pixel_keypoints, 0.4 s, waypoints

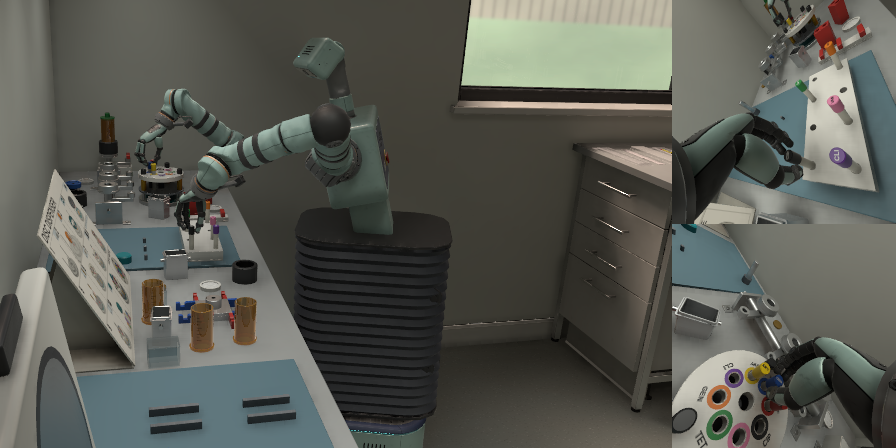R -564 -189 2268, -6 94 32, -81 14 -57, 17, tips 13 24 104, 20 54 105, 5 54 105. L -354 7 1834, -6 94 32, 82 23 -52, 25, tips 13 -21 104, 21 -58 105, 5 -58 105. Base. Camera 713, 6 -94 -32

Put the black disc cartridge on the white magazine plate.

R314347500322404501308406498t500498500i500502500m500502500 L356433500363507499348500501t500500500i500501500m500500500 B500500500
